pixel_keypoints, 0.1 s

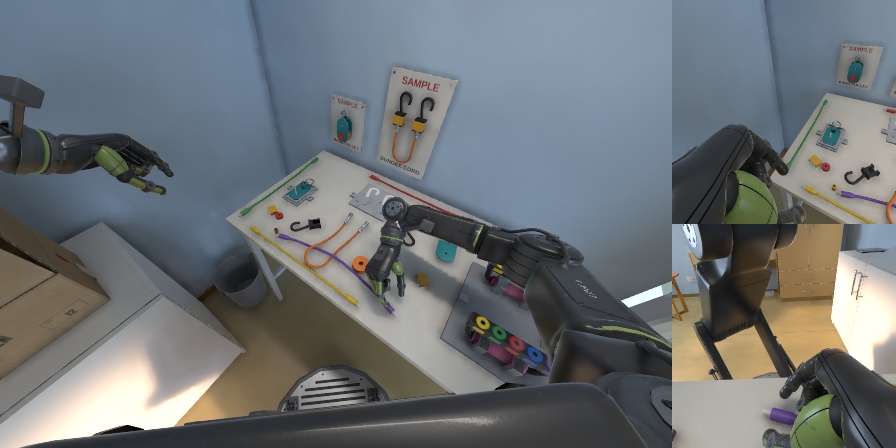R 149 188 575, 33 92 23, -81 40 -42, 22, tips 15 22 124, 15 73 125, 6 44 74, -10 40 66, -21 39 60. L -338 -86 436, 50 47 73, 18 76 -62, 21, tips 15 -21 124, 15 -72 125, 6 -43 74, -10 -40 66, -21 -39 60. Base. Head -5 50. Camera 1387, 0 -64 -77

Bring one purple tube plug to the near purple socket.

R540549509558605506549615512t500505500i500495500m500500500r500501500l501500499 L246361500t500500500i499499500m500500500r500500500l500500500 B500500500
